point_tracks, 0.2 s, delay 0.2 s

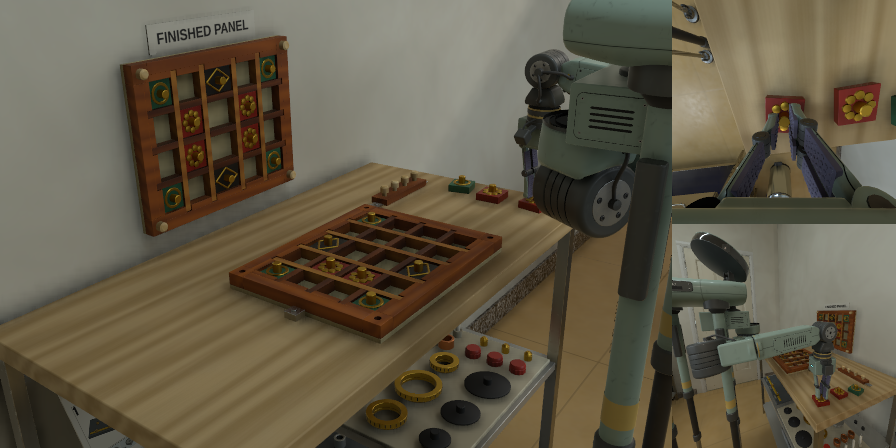R 415 -72 1488, 3 92 38, -69 -26 67, 12. Base. Camera 548, -3 -93 -38
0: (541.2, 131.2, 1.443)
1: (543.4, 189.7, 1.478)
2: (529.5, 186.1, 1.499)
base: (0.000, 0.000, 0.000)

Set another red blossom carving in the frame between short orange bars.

0: (542.2, 124.8, 1.438)
1: (541.6, 182.9, 1.477)
2: (533.1, 180.8, 1.491)
